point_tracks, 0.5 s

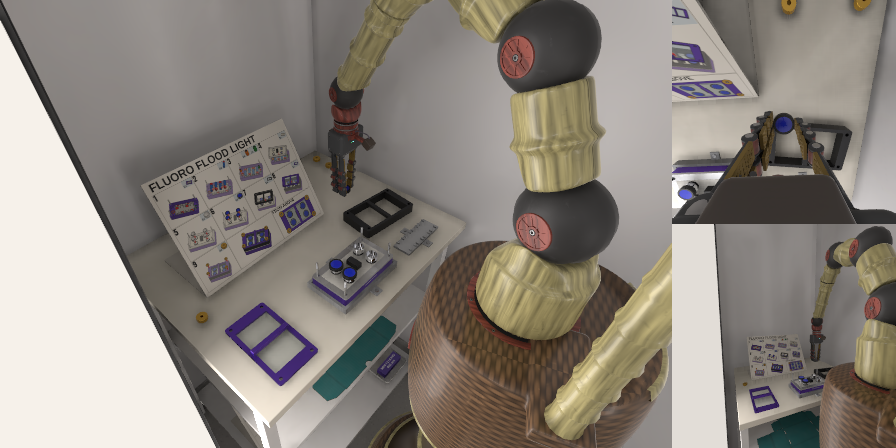R 26 -115 1159, 0 75 67, 66 -50 56, 33. Base. Camera 775, 0 -75 -66
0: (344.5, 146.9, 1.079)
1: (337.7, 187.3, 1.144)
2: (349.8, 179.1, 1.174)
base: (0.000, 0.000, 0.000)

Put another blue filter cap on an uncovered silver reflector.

0: (357.8, 168.9, 0.959)
1: (350.9, 212.1, 1.025)
2: (361.7, 204.0, 1.050)
